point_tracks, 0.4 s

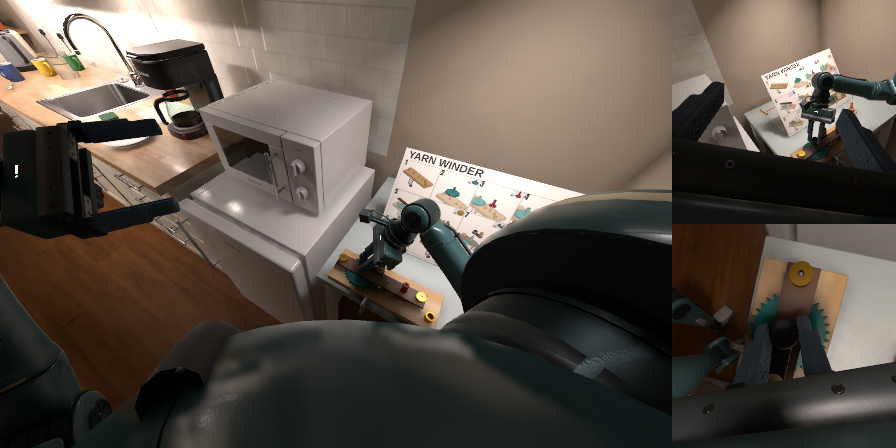R 76 100 596, -45 56 69, 10 -74 66, 26. L -223 -73 278, 89 -29 35, 39 88 -27, 110. Base. Head -28 49. Camera 1420, 0 -66 -75
0: (392.0, 237.1, 0.513)
1: (363.4, 268.0, 0.581)
2: (363.6, 253.2, 0.612)
10: (22.4, 186.3, 0.236)
11: (165.0, 209.3, 0.260)
12: (147.1, 124.2, 0.295)
base: (0.000, 0.000, 0.000)
head: (-0.480, 0.849)

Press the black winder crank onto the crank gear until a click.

0: (391.5, 238.6, 0.517)
1: (363.2, 264.7, 0.593)
2: (363.3, 258.3, 0.607)
10: (22.3, 186.4, 0.236)
11: (165.0, 209.3, 0.260)
12: (147.0, 124.2, 0.295)
